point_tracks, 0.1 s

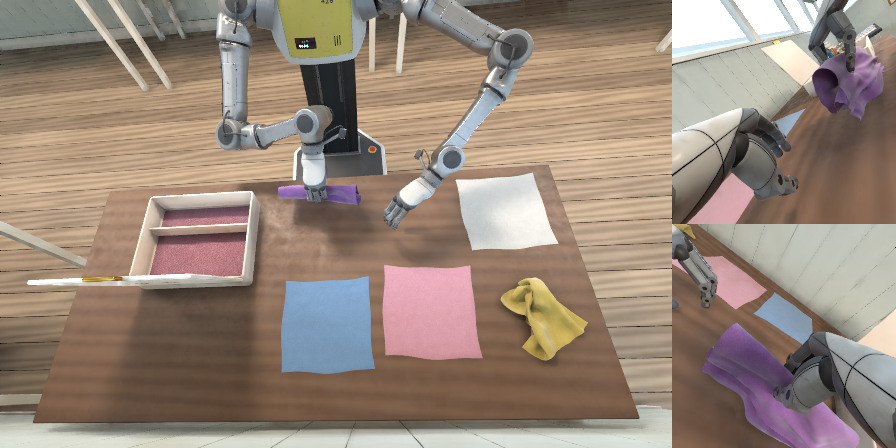R -42 -97 1052, 9 43 90, -7 90 -43, 0, tips 17 43 133, 24 57 135, 7 57 135, -11 64 131. L 182 -21 1034, -24 66 71, 72 -37 59, 37, tips 14 -24 134, 25 -77 135, 7 -77 135, -11 -78 132. Base. Camera 999, -9 -44 -89
0: (316.4, 170.6, 0.945)
1: (322.1, 189.5, 1.057)
2: (321.6, 195.0, 1.048)
3: (0.017, 0.043, 0.133)
4: (0.024, 0.057, 0.135)
5: (0.007, 0.057, 0.135)
6: (-0.011, 0.064, 0.131)
10: (409.1, 188.0, 0.948)
11: (399.1, 212.9, 1.051)
12: (387.9, 219.5, 1.017)
13: (0.014, -0.024, 0.134)
14: (0.025, -0.077, 0.135)
15: (0.007, -0.077, 0.135)
16: (-0.011, -0.078, 0.132)
base: (0.000, 0.000, 0.000)

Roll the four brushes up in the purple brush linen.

0: (313.8, 167.7, 0.927)
1: (319.8, 187.2, 1.039)
2: (319.2, 192.7, 1.031)
3: (0.018, 0.060, 0.126)
4: (0.022, 0.046, 0.130)
5: (0.006, 0.052, 0.132)
6: (-0.011, 0.062, 0.130)
13: (0.014, -0.025, 0.134)
16: (-0.011, -0.077, 0.132)
